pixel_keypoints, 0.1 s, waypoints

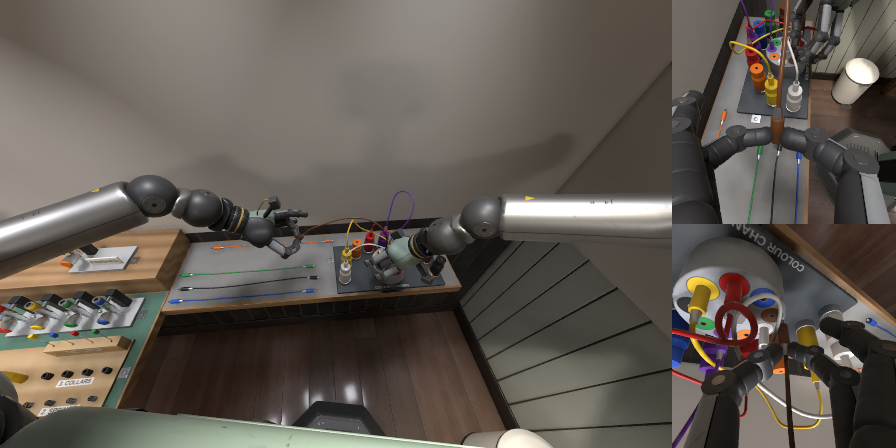R 134 104 666, -40 34 85, -71 47 -52, 2, tips 0 -10 145, 23 41 147, 0 10 147, -23 41 147. L -93 45 591, 77 33 55, 14 75 -64, 5, tips 0 6 129, 23 -79 145, 0 -17 130, -23 -89 140. Base. Camera 1514, 0 -69 -72

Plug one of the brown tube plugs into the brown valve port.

R573536505547549501544553508t500509496i500500500m500489495r500500500 L419502500463529504463521495t500484487i500500500m500527482r500499499 B500501500
